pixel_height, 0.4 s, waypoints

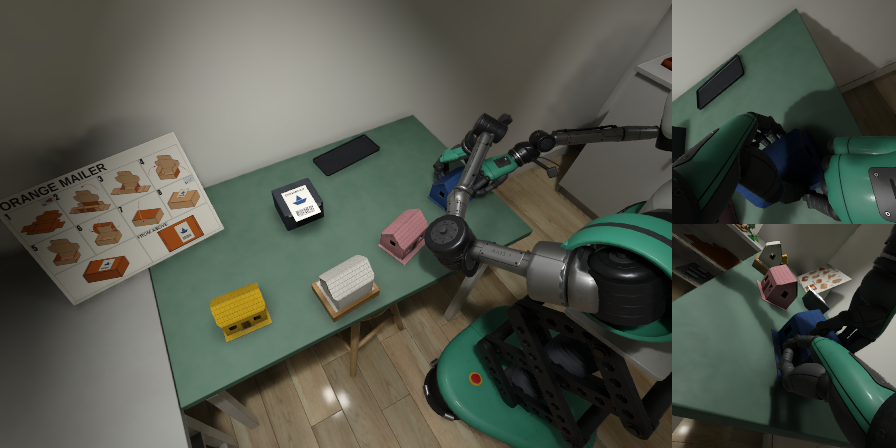R 433 850 744, -25 97 -6, -93 -26 -26, 0, tips 32 78 95, 30 110 121, 6 41 64, -10 38 59, -22 37 54. L 354 794 761, 19 96 -22, 62 -29 -73, 71, tips 15 -4 124, 21 -90 125, 4 -91 125, -12 -91 121, -27 -92 108. Base. Camera 861, -1 80 60, 100 2 0

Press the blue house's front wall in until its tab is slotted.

R478194003500501499500t500500500i497499500m499500500r500499501l500500501 L457179057510500509487t500500500i500505501m500505500r500501500 B500500500
